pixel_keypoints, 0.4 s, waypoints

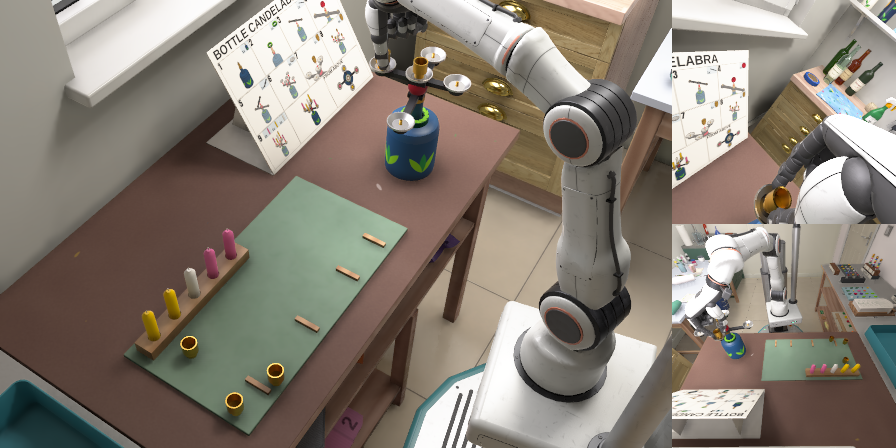R 94 -341 1472, -2 66 75, 29 -71 64, 9, tips 15 43 177, 28 85 178, 9 63 100, -14 59 89, -31 58 80. Camera 1934, 1 -66 -75

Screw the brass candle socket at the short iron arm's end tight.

R550161499544250498548234500t506497499i494504500m500500500r500500500l501500499
